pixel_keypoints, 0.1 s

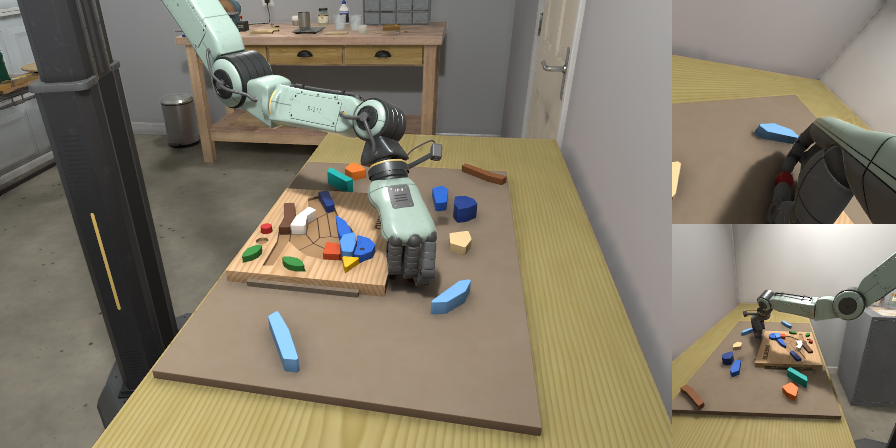R 125 89 863, 5 90 43, 19 42 -89, 6, tips 22 37 128, 24 72 131, 8 52 79, -13 50 71. Base. Camera 509, -4 -88 -47

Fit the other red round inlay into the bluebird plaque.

R575467493572563490577572497t500504498i501494497m500500498r500501497 B500500500
